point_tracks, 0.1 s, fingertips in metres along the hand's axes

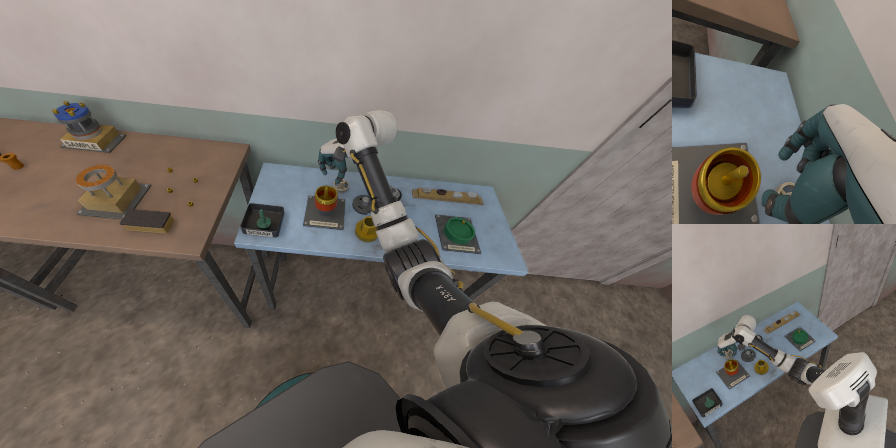R -14 -143 760, -8 61 79, -75 -56 35, 20, tips 15 22 124, 15 71 125, 7 44 74, -10 40 66, -21 39 60. Base. Head -30 45. Camera 656, 8 -60 -80
0: (333.3, 139.1, 0.664)
1: (335.5, 177.8, 0.752)
2: (325.2, 171.0, 0.767)
3 thumb: (0.015, 0.022, 0.124)
4 index: (0.015, 0.071, 0.125)
5 middle: (0.007, 0.044, 0.074)
6 ring: (-0.010, 0.040, 0.066)
7 little: (-0.021, 0.039, 0.060)
base: (0.000, 0.000, 0.000)
head: (-0.525, 0.787)

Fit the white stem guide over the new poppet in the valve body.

0: (339.1, 138.7, 0.706)
1: (339.9, 175.7, 0.793)
2: (331.4, 168.4, 0.810)
5 middle: (0.006, 0.044, 0.073)
